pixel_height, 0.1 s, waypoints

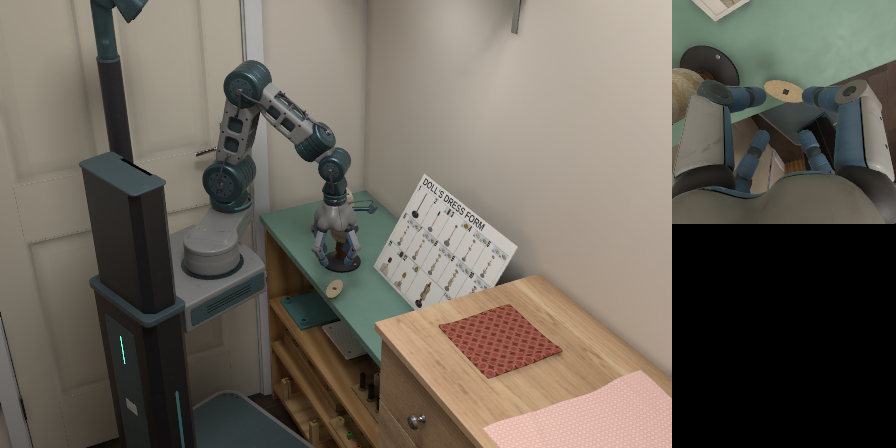R 4 1180 1869, 1 100 1, -67 1 -74, 65, tips 0 -42 157, 42 0 157, 0 42 157, -42 0 157. Base. Camera 1300, 0 50 86, 100 0 0

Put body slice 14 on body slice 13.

R334272060499533502500i500500500m500500500r501500500 B500500500
